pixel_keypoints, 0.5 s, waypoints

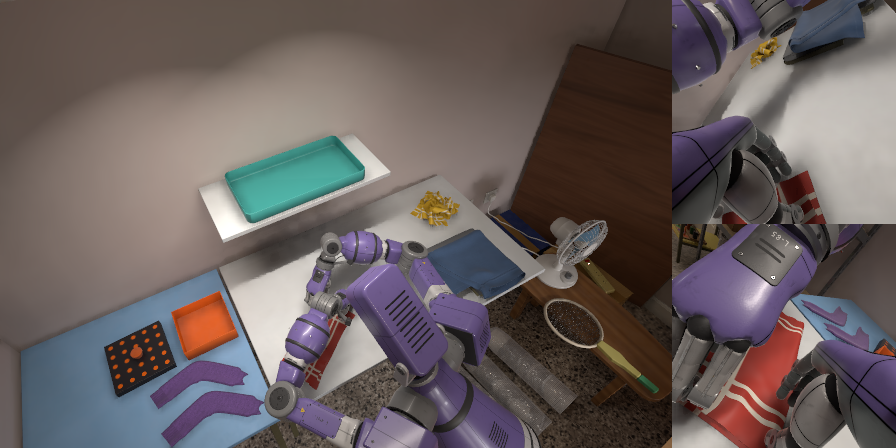R -52 274 1493, 3 67 74, -52 64 -56, 34, tips 15 22 124, 21 71 125, 4 71 125, -13 72 122. L 36 314 1454, 2 67 74, -50 65 -57, 33, tips 15 -23 124, 21 -70 125, 4 -71 125, -13 -72 121. Base. Camera 1329, -3 -67 -74

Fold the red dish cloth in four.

R484590515490608516480628513t500500500i500500500m500500500 L509611515506645517512631512t500500500i500501500m500500500r500500500 B500500500
